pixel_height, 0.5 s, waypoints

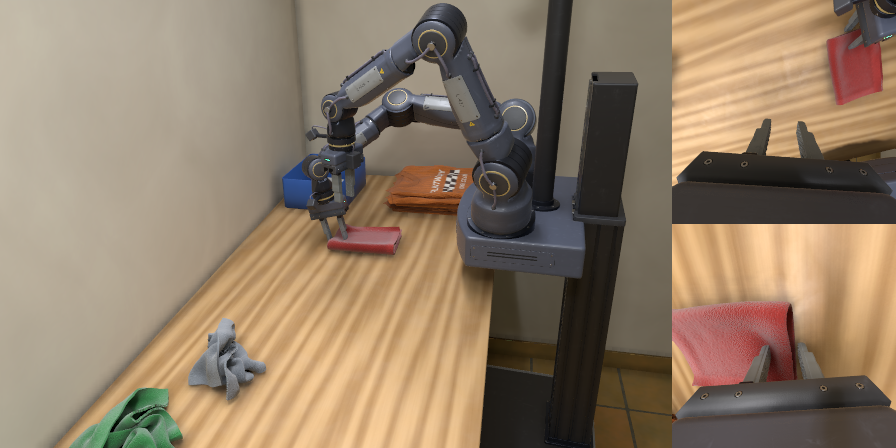R -38 790 1642, 23 97 -7, -93 24 27, 39. L -9 557 1397, 0 100 0, 63 0 78, 36. Base. Camera 809, -2 41 91, 100 5 0

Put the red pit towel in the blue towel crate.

R338236017498500495492 L343193252
